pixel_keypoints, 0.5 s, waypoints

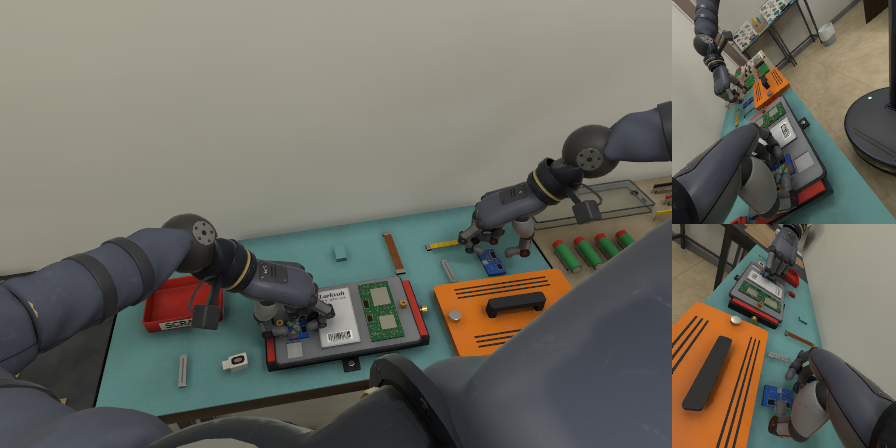R 257 52 809, 7 75 65, -98 -6 17, 18, tips 17 24 106, 17 70 107, 6 43 74, -10 41 66, -21 39 59. L -54 159 726, 11 75 65, -98 19 -5, 14, tips 17 -26 106, 17 -67 108, 6 -43 66, -10 -40 59, -21 -40 54. Base. Camera 608, -6 -76 -65

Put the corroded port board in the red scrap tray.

R667472509665554513646559502t500499501i500500500m500500500r500500499l501500499 L448580503456665503470662502t500491497i501510496m500499497r499498497l500499497
